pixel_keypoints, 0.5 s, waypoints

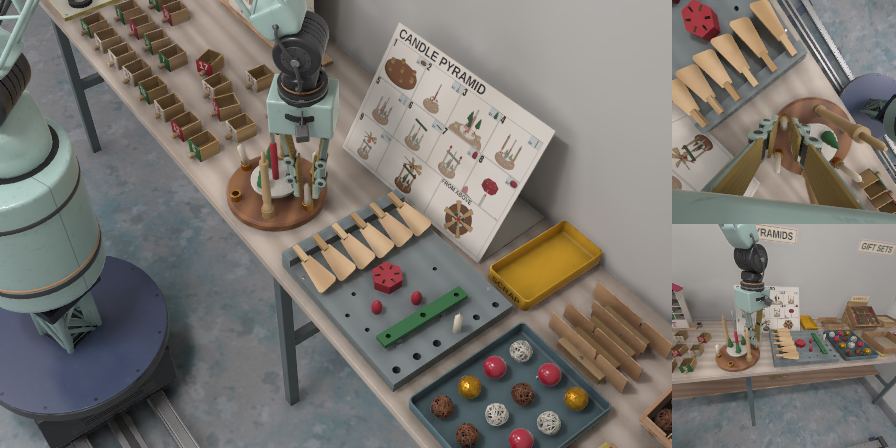R -57 -79 1684, 1 66 75, -99 -11 10, 23. Base. Camera 1281, -1 -66 -75

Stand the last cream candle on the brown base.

R471349474 B500500500
